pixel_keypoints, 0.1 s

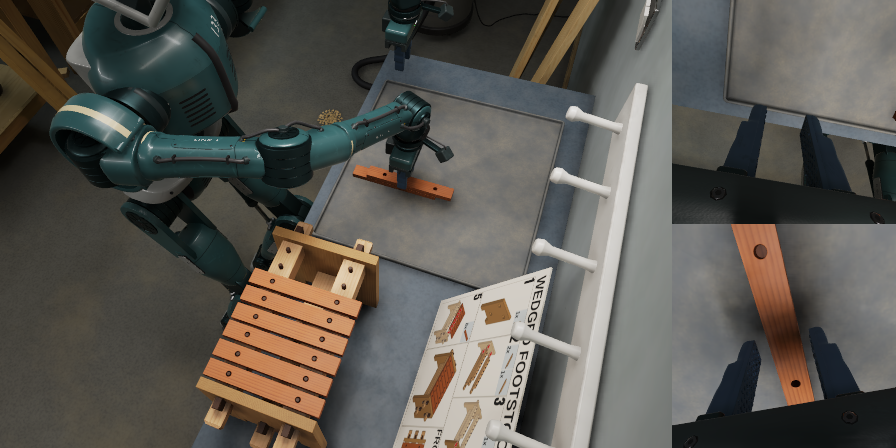R 157 -110 1213, 6 51 86, -38 81 -45, 42. L 151 -373 1223, 7 50 86, -39 81 -44, 30. Base. Camera 1863, -7 -51 -86

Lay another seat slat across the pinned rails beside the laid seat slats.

R571381509573415508564447509 L567187500 B500500500
